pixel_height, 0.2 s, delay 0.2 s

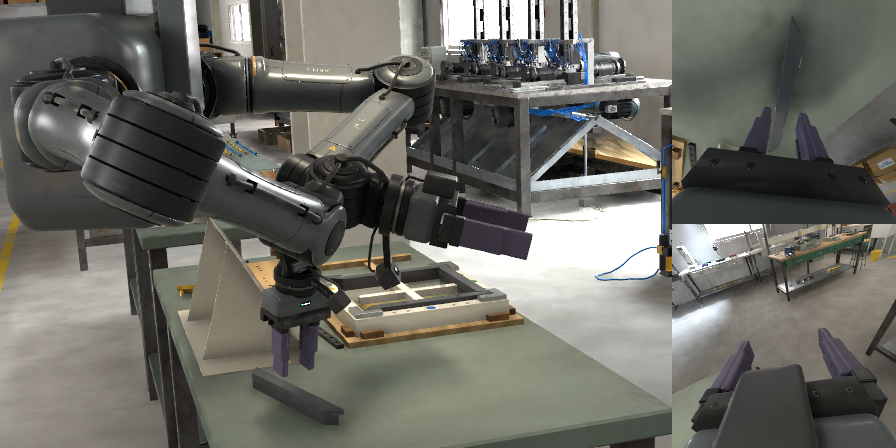R 188 245 1091, 96 26 -14, -15 0 -99, 94. L -94 504 1446, -11 98 14, -82 -1 -57, 36. Base. Camera 575, -1 20 98, 100 6 0

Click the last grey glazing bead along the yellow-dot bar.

R516233330 L296376049500499499500 B500500500
